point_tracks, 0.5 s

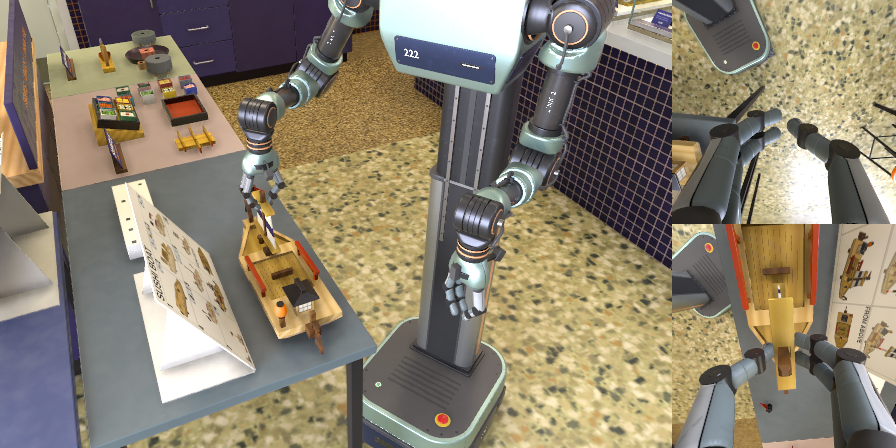R -182 -57 1436, -2 81 59, -91 22 -35, 17, tips 0 -17 145, 12 16 146, -12 17 146. L 255 173 1155, 2 80 59, 46 52 -72, 5, tips 0 12 146, 12 -10 146, -12 -11 146. Base. Camera 1024, -2 -81 -59
0: (259.5, 158.1, 1.366)
1: (268.9, 198.7, 1.442)
2: (255.0, 201.8, 1.429)
3: (0.000, -0.017, 0.145)
4: (0.012, 0.016, 0.146)
5: (-0.012, 0.017, 0.146)
10: (469.4, 263.8, 1.084)
11: (466.1, 313.3, 1.146)
12: (458.2, 305.4, 1.164)
13: (0.000, 0.012, 0.146)
14: (0.012, -0.010, 0.146)
15: (-0.012, -0.011, 0.146)
base: (0.000, 0.000, 0.000)

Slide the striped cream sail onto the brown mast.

0: (259.4, 158.3, 1.366)
1: (271.9, 198.2, 1.446)
2: (251.7, 202.6, 1.427)
3: (0.000, -0.026, 0.145)
4: (0.012, 0.025, 0.146)
5: (-0.012, 0.025, 0.146)
10: (469.2, 263.6, 1.084)
11: (465.9, 313.2, 1.146)
12: (458.1, 305.3, 1.164)
15: (-0.012, -0.010, 0.146)
